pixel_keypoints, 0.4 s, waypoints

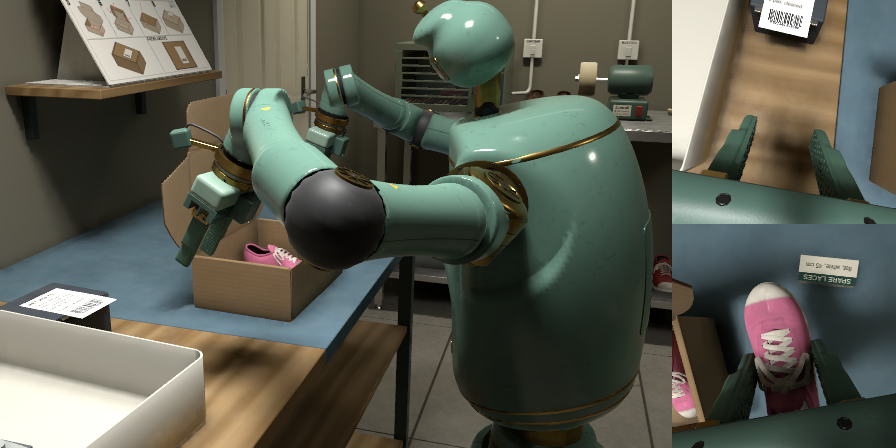R -50 -89 1512, -29 88 38, 35 -27 90, 49. L -189 36 986, -46 80 38, 37 -21 90, 50. Base. Camera 487, 1 -96 -28

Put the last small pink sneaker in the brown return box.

R485356417466449419477439417 L397429500374530498349547502 B500500500
